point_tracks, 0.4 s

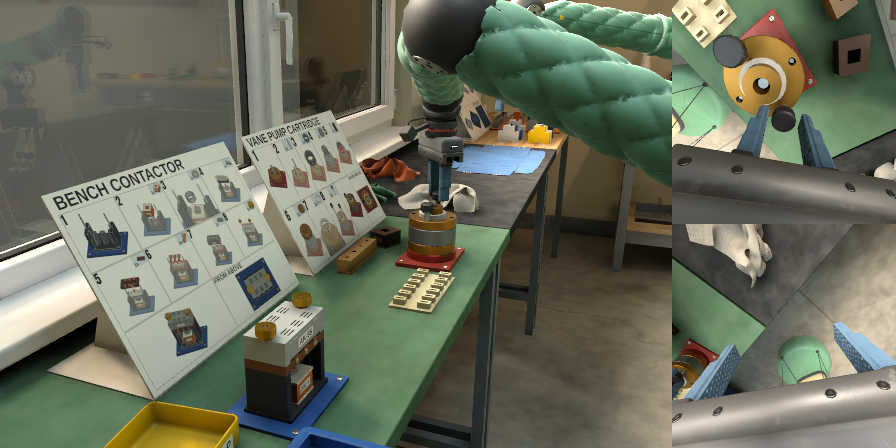R 441 -289 1544, 1 96 29, 87 -15 47, 110. L 214 -65 1333, 2 95 30, -31 -28 91, 35. Camera 474, -1 -95 -30
0: (521.6, 51.8, 1.508)
1: (497.5, 105.0, 1.513)
2: (537.1, 101.6, 1.574)
10: (439.6, 134.3, 1.297)
11: (431.7, 188.6, 1.358)
12: (444.0, 194.9, 1.308)

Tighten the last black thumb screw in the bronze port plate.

0: (521.4, 51.9, 1.508)
1: (497.4, 105.1, 1.513)
2: (537.0, 101.6, 1.574)
10: (440.2, 134.1, 1.297)
11: (435.6, 190.3, 1.342)
12: (440.1, 192.7, 1.323)
